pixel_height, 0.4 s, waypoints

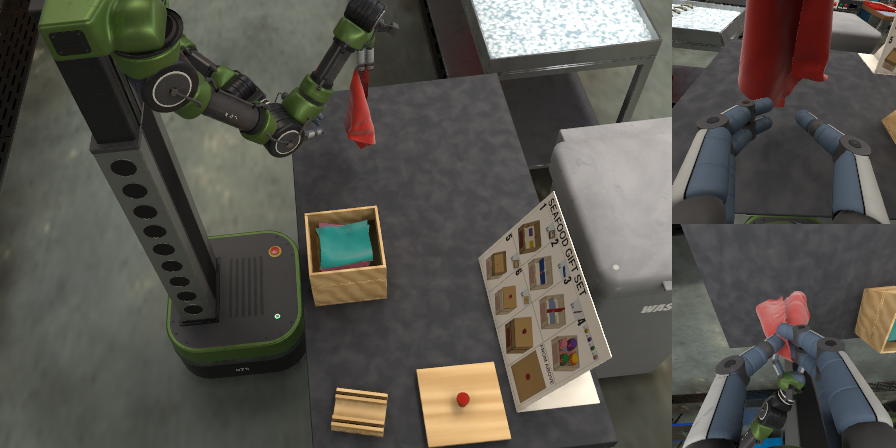R -8 1213 1354, 0 100 0, 9 0 -100, 0, tips 0 -7 146, 12 1 147, -12 2 148. L -146 1410 1340, 91 40 8, 9 0 -100, 25, tips 0 22 145, 12 -20 146, -12 -20 147. Base. Camera 1566, -5 81 58, 100 7 0

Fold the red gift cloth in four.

R364065353t500515493i500489494m500487494 L317124156500499501501t500500500i500500500m500500500 B500500500
